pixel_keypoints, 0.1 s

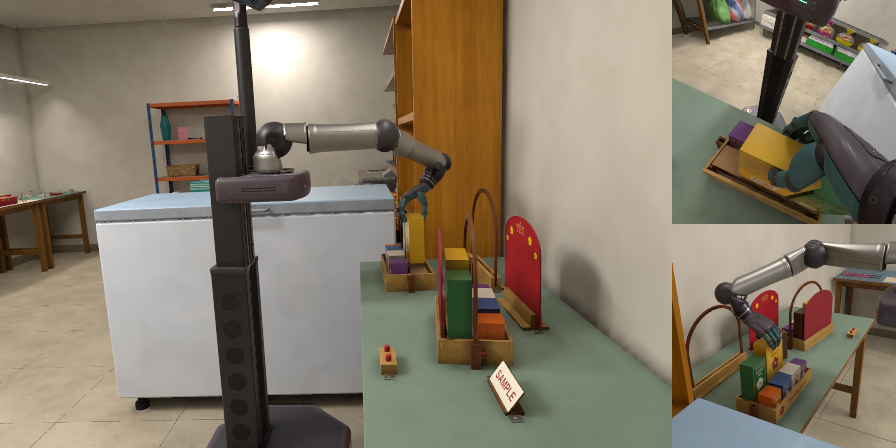R 282 -21 1768, 3 99 -16, -100 3 2, 49, tips 15 14 124, 21 78 126, 4 79 125, -13 78 121, -27 87 109. Base. Camera 523, -5 -98 -17

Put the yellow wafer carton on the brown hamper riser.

R574444503584491504569492503t500509499i500495499m500499500r500499500l500500500 B500500500
